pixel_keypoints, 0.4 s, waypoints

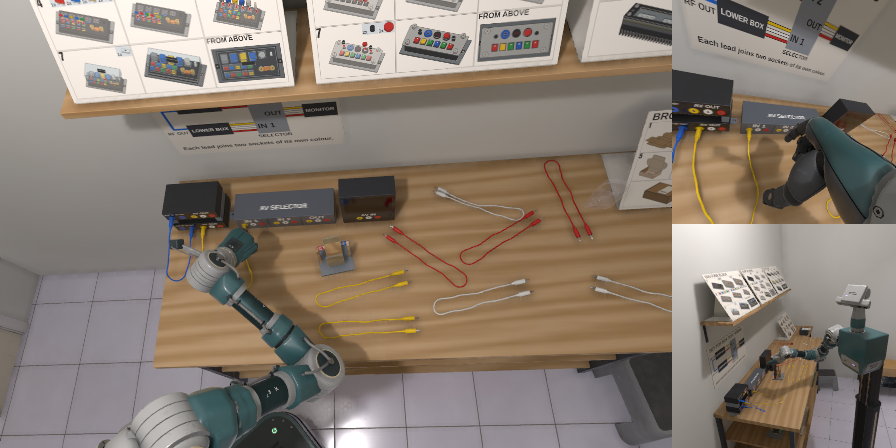R -261 70 1208, -12 31 94, 48 -81 33, 54, tips 15 0 124, 15 94 125, 7 44 74, -10 40 66, -21 39 59. Base. Camera 1276, -10 -41 -91

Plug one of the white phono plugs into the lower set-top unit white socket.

R397519500394556500409521500t500500500i500500500m500500500r500500500l500500500 B466458500
